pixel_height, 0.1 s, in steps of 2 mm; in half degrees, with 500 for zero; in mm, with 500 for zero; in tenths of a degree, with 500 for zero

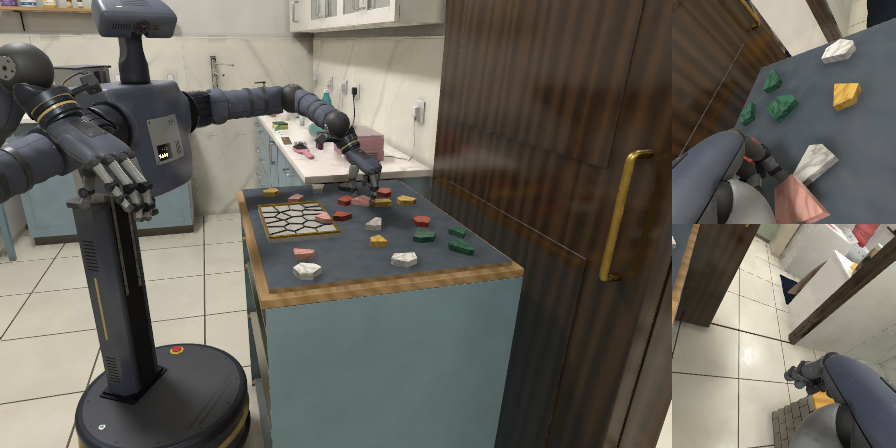R -332 236 680, 0 100 0, 96 0 -27, 96, tips 15 -12 123, 21 106 124, 4 106 125, -13 107 122, -28 104 102. L 85 410 1280, 2 100 -1, -81 2 59, 25, tips 15 -19 124, 15 -73 126, 6 -45 63, -10 -41 57, -22 -41 52. Base. Camera 1334, 0 36 93, 100 -1 0

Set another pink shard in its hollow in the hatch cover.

R116205549 L348198462500481501485t501487498i501512498m500500500r500500500l501501500 B500500500
